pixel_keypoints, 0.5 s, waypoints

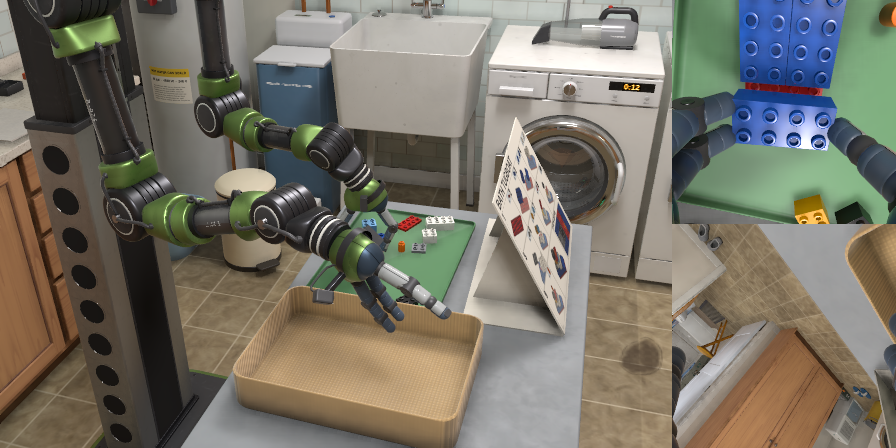R 109 126 1031, 71 69 13, -36 19 91, 126, tips 0 -75 146, 12 74 147, -12 74 147. L 65 43 1586, 3 87 49, 99 5 -15, 57, tips 0 37 145, 12 -38 146, -12 -38 146. Base. Camera 1676, -3 -87 -49

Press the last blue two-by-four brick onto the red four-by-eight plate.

R516544500t500500500i500500500m500500500 L530466507544540508516538506t500472492i500523495m500523495 B500500500
